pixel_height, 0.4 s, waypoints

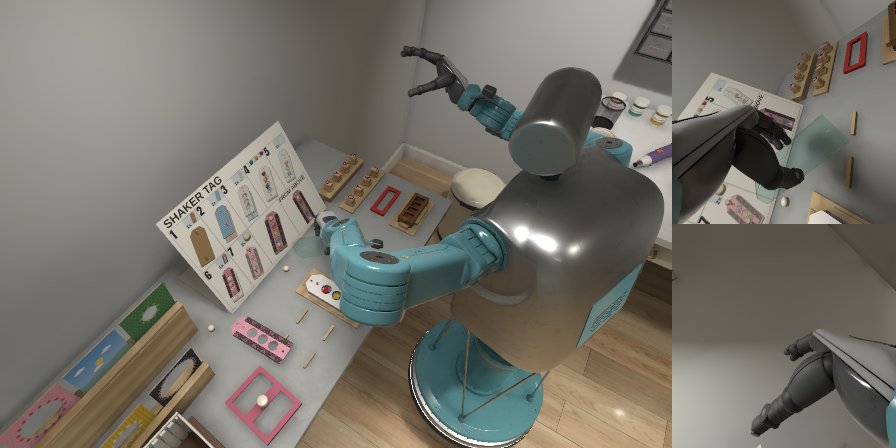R 173 552 885, -100 -5 -7, -5 -33 94, 96, tips 15 -12 123, 21 106 124, 4 106 125. L -29 884 636, -19 98 8, 27 13 -95, 41, tips 14 -18 124, 21 -72 126, 4 -75 125. Base. Camera 975, 0 79 62, 100 0 0

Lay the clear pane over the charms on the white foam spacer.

R409071422500500500500 L331268087492554498485t501488498i500507499m500504499 B500500500
